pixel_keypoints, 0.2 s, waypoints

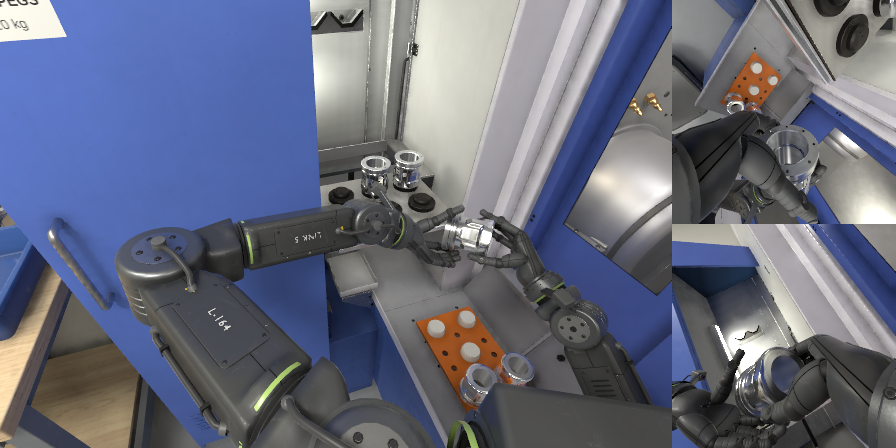R 264 26 620, -90 -25 37, 37 -87 32, 69, tips 11 2 104, 18 90 104, 3 78 105, -11 79 102, -23 78 90. L 226 13 629, 97 -23 3, -13 -68 -72, 81, tips 13 18 100, 18 -99 100, 3 -95 103, -10 -95 100, -24 -92 83. Base. Camera 1478, -2 -76 -64

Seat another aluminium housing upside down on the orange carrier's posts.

R713547499636546503645493495t506548489i498471505m501487499r500500499l500502499 L557531499t500497500i500504501m500500500r500500500l500500500 B500500500
